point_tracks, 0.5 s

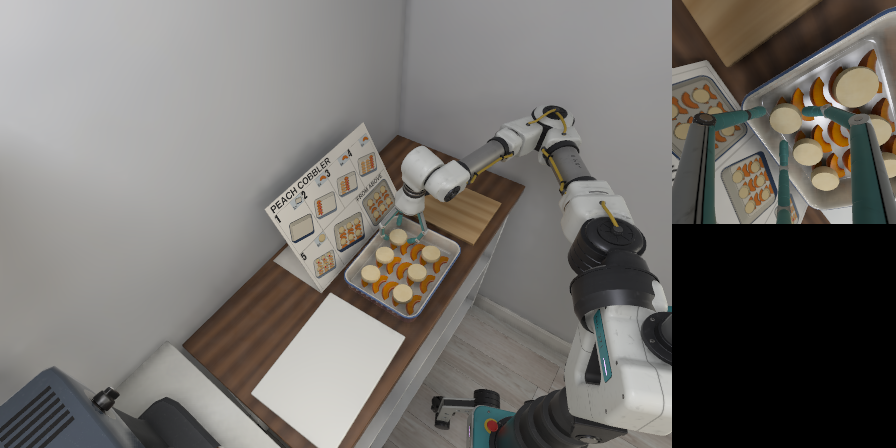R 186 28 1179, -6 56 82, -12 82 -57, 62, tips 0 -38 200, 33 19 199, -32 18 199. Base. Camera 989, -7 -63 -77
0: (406.0, 208.4, 1.080)
1: (398.1, 221.0, 1.202)
2: (397.2, 244.1, 1.156)
3: (0.000, -0.038, 0.200)
4: (0.033, 0.019, 0.199)
5: (-0.032, 0.018, 0.199)
base: (0.000, 0.000, 0.000)

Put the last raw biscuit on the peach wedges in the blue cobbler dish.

0: (402.7, 177.4, 1.004)
1: (399.8, 197.6, 1.122)
2: (399.1, 220.0, 1.072)
4: (0.033, 0.018, 0.199)
5: (-0.033, 0.018, 0.199)
